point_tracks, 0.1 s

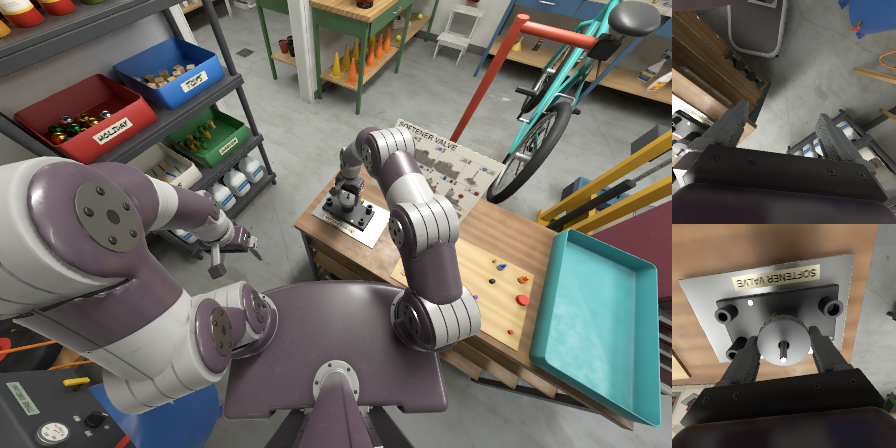R 49 -102 908, 0 48 88, -87 -43 23, 68. L -256 83 612, 0 48 88, -100 3 -1, 94. Base. Camera 858, 0 -48 -88
0: (348.8, 177.6, 0.803)
1: (357.0, 201.8, 0.897)
2: (337.5, 193.0, 0.918)
10: (220.1, 234.4, 0.507)
11: (218.6, 254.4, 0.611)
12: (261.1, 253.2, 0.613)
base: (0.000, 0.000, 0.000)

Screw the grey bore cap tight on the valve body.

0: (348.7, 177.5, 0.802)
1: (352.4, 204.3, 0.891)
2: (341.9, 190.6, 0.923)
10: (220.1, 234.5, 0.507)
11: (218.5, 254.4, 0.611)
12: (261.1, 253.3, 0.613)
